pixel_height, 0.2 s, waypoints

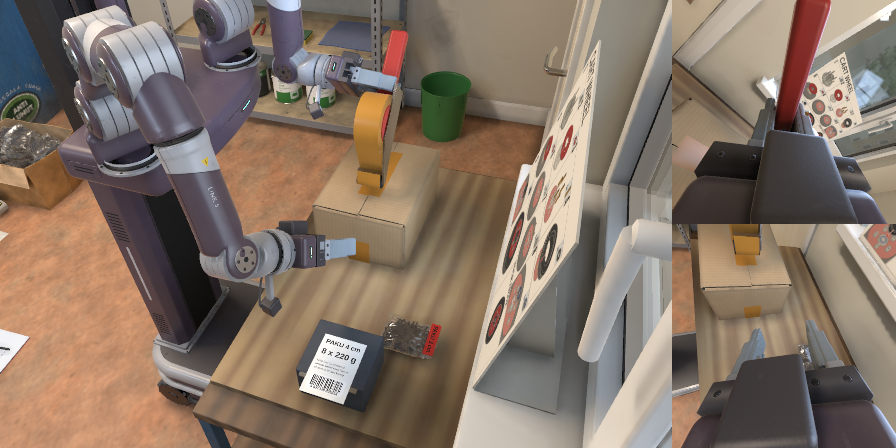R -45 683 662, 61 54 58, 79 -38 -48, 60. L 75 567 977, 90 4 -43, -27 -74 -62, 26. Base. Camera 896, -4 69 72, 100 6 0

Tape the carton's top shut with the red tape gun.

R332256220487508476493 L379097340511501495490 B500500500
